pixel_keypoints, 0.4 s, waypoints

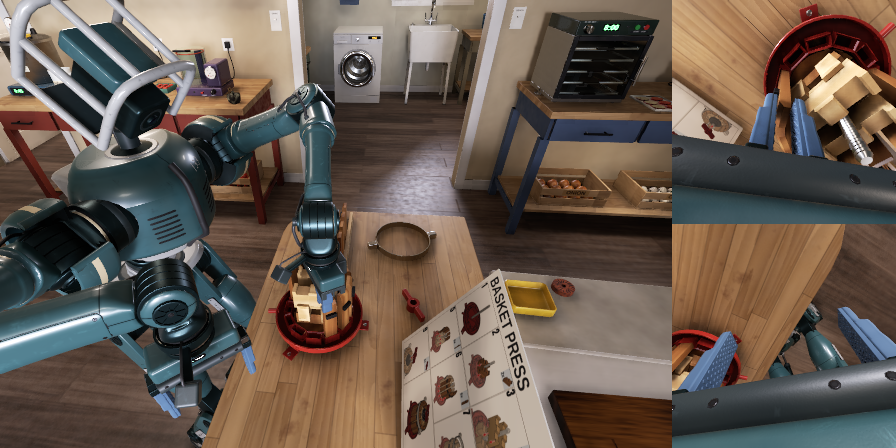R -185 243 513, 4 79 61, -83 36 -42, 106. L -24 160 699, 3 80 60, -40 -54 74, 16. Base. Camera 1504, -2 -79 -61

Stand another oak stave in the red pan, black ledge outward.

R354668501 L485511488484566499493593477 B500500500
